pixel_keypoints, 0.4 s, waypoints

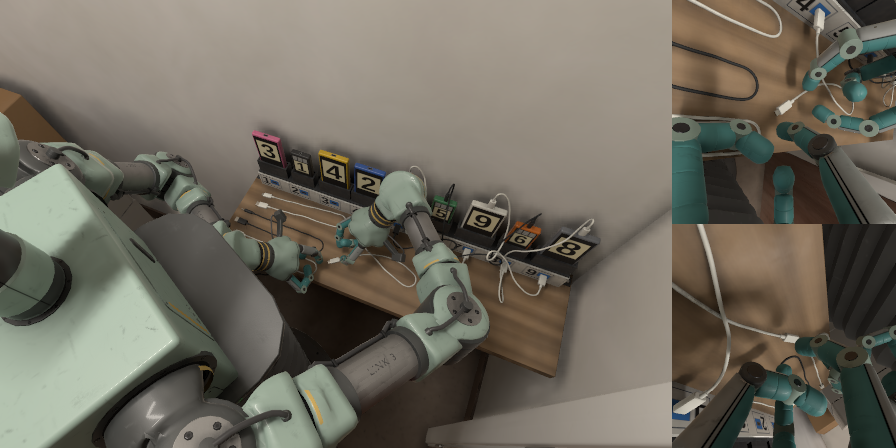R 27 62 947, -43 52 74, -87 -4 -49, 31, tips 0 28 103, 18 11 146, -18 10 146. L -44 84 934, 67 11 73, 65 -57 -50, 10, tips 0 0 147, 16 -10 108, -17 -10 109. Base. Camera 1705, -5 -48 -88

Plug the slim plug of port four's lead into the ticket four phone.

R535500504518539503500540503t500500500i500500500m500500500 L441548503486546501476558504t500500500i500500501m500500500 B500500500
